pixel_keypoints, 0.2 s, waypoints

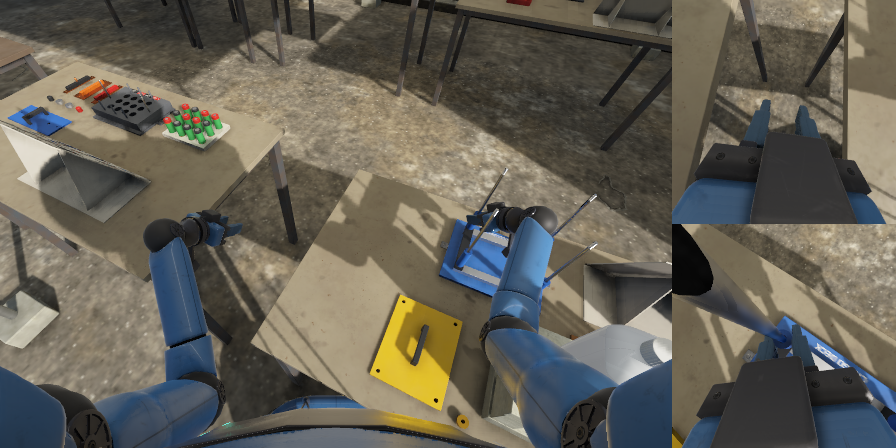R 425 -18 925, -21 -6 98, 95 -27 19, 24. L -291 2 838, 28 -11 95, 89 41 -21, 38. Base. Head 0 54. Camera 830, 0 -58 -81

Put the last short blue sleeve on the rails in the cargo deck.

R667492501629493500645487502 L364507500403506500386493500 B500500500 E498499
